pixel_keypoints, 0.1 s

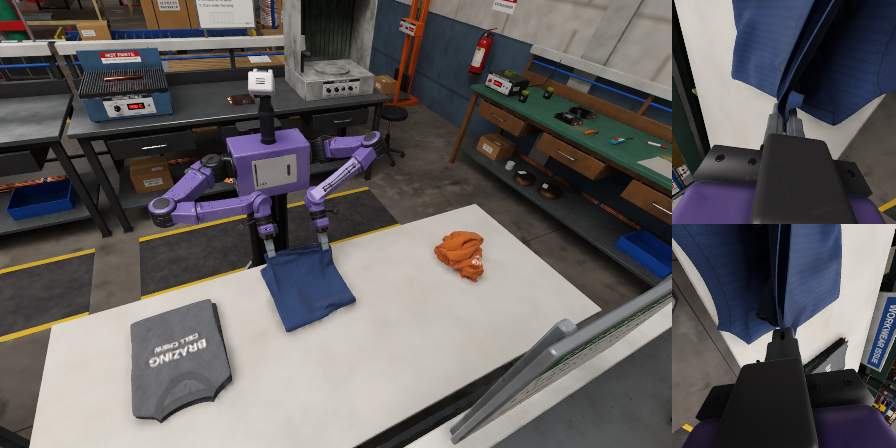R -259 120 1278, 19 97 17, 39 9 -92, 4. L -48 94 1336, 19 97 17, -39 -8 92, 8. Base. Camera 1909, 7 -74 -67

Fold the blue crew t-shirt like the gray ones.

R427503525433544522435545530 L480493523485533519486534528 B500500500
